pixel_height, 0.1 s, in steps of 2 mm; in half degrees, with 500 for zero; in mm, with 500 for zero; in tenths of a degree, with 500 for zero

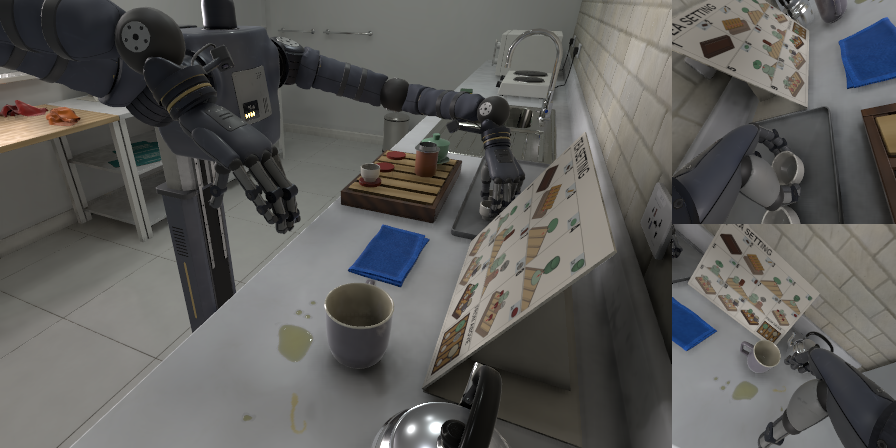R -109 240 481, 0 100 0, 92 0 -40, 96, tips 15 -12 123, 21 106 124, 4 106 125, -13 107 122, -28 104 102. L 366 428 869, 0 100 0, -9 0 100, 44, tips 15 -17 125, 24 -75 126, 7 -76 126, -10 -40 66, -22 -39 59. Base. Camera 1364, 0 48 88, 100 0 0

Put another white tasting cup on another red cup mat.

R251207562t500500500 L490200474500500500483t500488498i499503499m500504498r500500498l501500498 B500500500
